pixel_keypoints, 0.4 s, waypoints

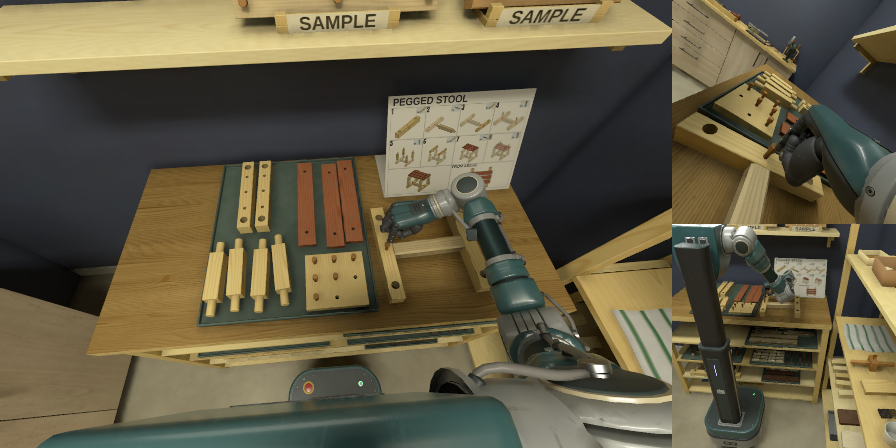R 143 40 723, -35 57 74, -93 -10 -36, 0, tips 21 44 80, 18 45 124, 6 44 75, -10 40 67, -22 39 60. Base. Head -4 59. Camera 1584, 0 -51 -86

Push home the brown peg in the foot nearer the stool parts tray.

R579476483556519485550518485t501500501i499502501m500500501r500500500l500500500 B500500500
